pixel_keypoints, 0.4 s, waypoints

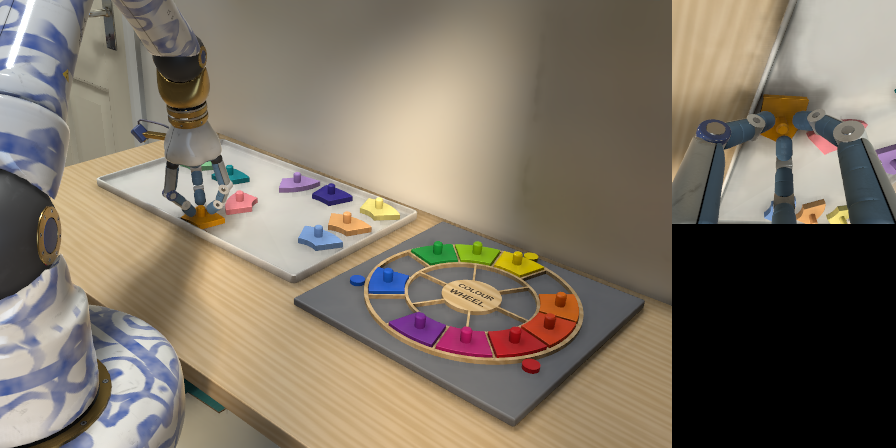R -219 -33 1196, 1 82 57, 74 -39 55, 21, tips 0 -19 146, 16 10 147, -16 9 146. Base. Camera 543, 3 -90 -44

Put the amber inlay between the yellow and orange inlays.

R355374501357476504372466499t500506500i495497500m505497500 B500499500
